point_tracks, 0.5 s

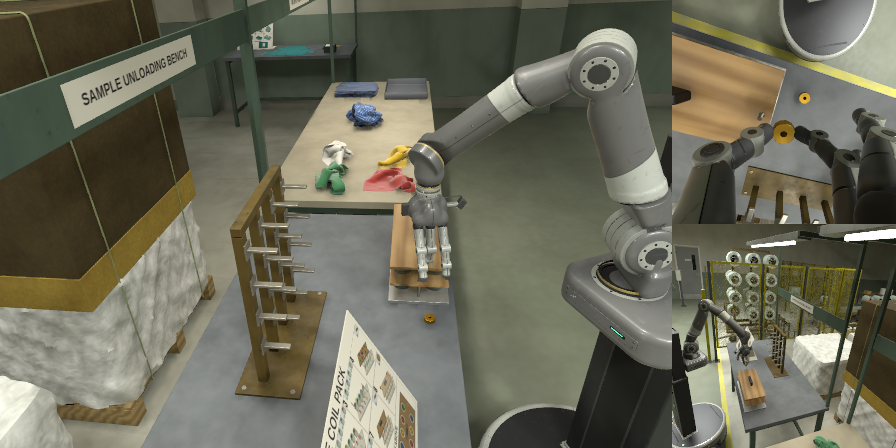R 236 76 1261, 4 87 50, 11 49 -86, 25, tips 0 -26 175, 30 97 175, 0 23 177, -30 108 171. Base. Camera 902, -5 -87 -50
0: (425.6, 211.8, 1.201)
1: (420.9, 246.8, 1.280)
2: (425.5, 255.9, 1.241)
3: (0.000, -0.026, 0.175)
4: (0.030, 0.097, 0.175)
5: (0.000, 0.023, 0.177)
6: (-0.030, 0.108, 0.171)
base: (0.000, 0.000, 0.000)

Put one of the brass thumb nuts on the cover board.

0: (421.8, 203.5, 1.233)
1: (418.8, 239.4, 1.306)
2: (421.0, 245.3, 1.279)
3: (0.000, -0.013, 0.171)
4: (0.030, 0.095, 0.176)
5: (0.000, 0.003, 0.170)
6: (-0.030, 0.101, 0.174)
